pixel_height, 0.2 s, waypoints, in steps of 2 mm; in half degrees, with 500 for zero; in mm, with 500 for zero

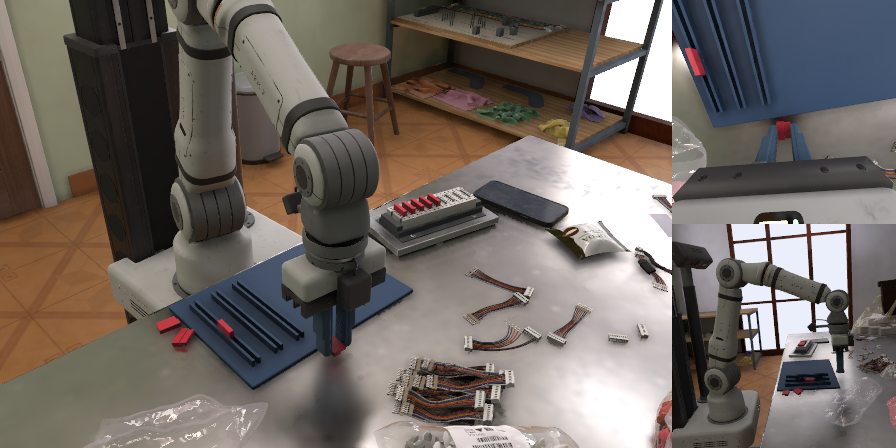R 3 495 544, 0 100 0, 80 0 61, 18. Camera 1271, 1 52 85, 100 -1 0

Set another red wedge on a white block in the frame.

R325299393499499500482
